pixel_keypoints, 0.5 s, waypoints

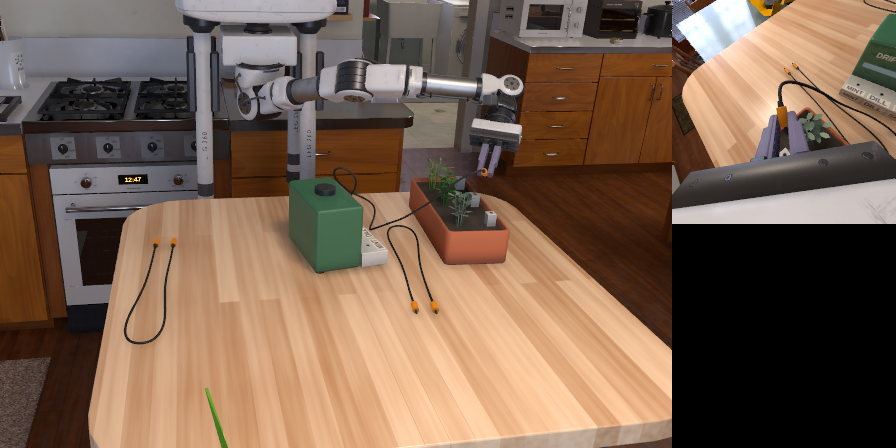R 336 -121 1608, -32 86 -40, -93 -19 33, 12. Base. Camera 737, 4 -92 -40

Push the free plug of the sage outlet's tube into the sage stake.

R630356439613428452603424452
